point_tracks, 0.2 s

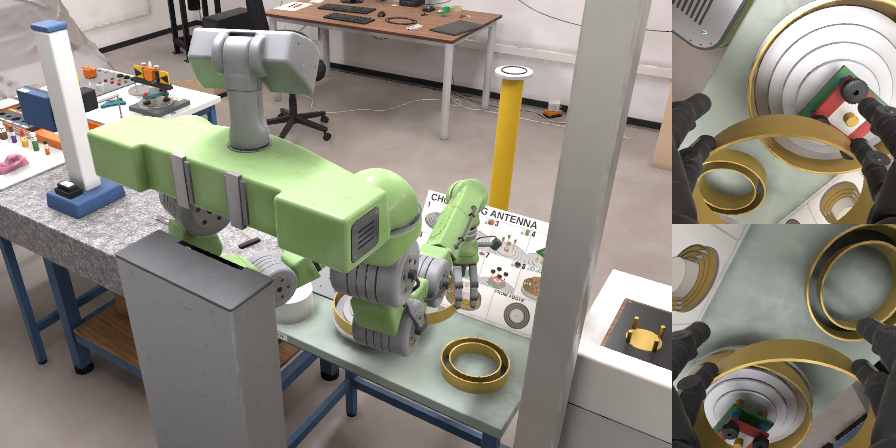R 306 156 1650, 3 86 50, 4 50 -87, 111, tips 18 -64 146, 18 64 147, -18 65 146, -18 -65 146. L 98 164 1647, 2 86 50, -3 -50 86, 112, tips 19 64 147, 18 -64 147, -18 -65 146, -18 65 146. Base. Camera 1139, -2 -86 -50
0: (462.1, 245.0, 1.590)
1: (453.9, 271.2, 1.707)
2: (464.5, 302.2, 1.593)
3: (0.018, -0.064, 0.146)
4: (0.018, 0.064, 0.147)
5: (-0.018, 0.065, 0.146)
6: (-0.018, -0.065, 0.146)
10: (375.1, 248.3, 1.587)
11: (372.6, 274.2, 1.704)
12: (376.8, 305.7, 1.590)
13: (0.019, 0.064, 0.147)
14: (0.018, -0.064, 0.147)
15: (-0.018, -0.065, 0.146)
16: (-0.018, 0.065, 0.146)
base: (0.000, 0.000, 0.000)

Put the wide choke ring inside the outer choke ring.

0: (440.5, 237.5, 1.622)
1: (433.7, 263.6, 1.740)
2: (442.4, 293.6, 1.626)
3: (0.018, -0.063, 0.146)
5: (-0.018, 0.062, 0.146)
6: (-0.018, -0.062, 0.146)
10: (357.3, 240.7, 1.617)
11: (355.9, 266.6, 1.735)
12: (359.1, 297.0, 1.621)
15: (-0.018, -0.061, 0.147)
16: (-0.018, 0.059, 0.147)
